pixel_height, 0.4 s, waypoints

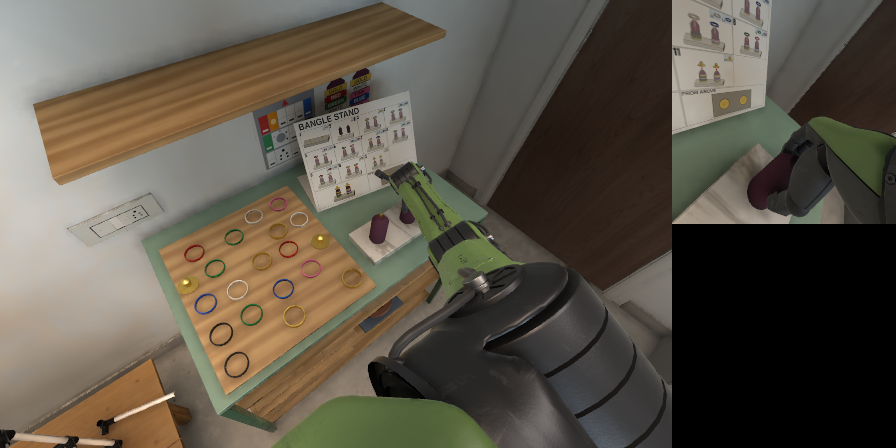R 233 729 624, 0 100 0, 67 0 74, 45, tips 15 17 125, 22 77 126, 4 77 126, -13 71 121. Base. Head -37 53. Camera 827, 0 80 60, 100 0 0

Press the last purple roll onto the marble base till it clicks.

R409203097500499500516t500490499i500509499m500509499r500512500 B500500500
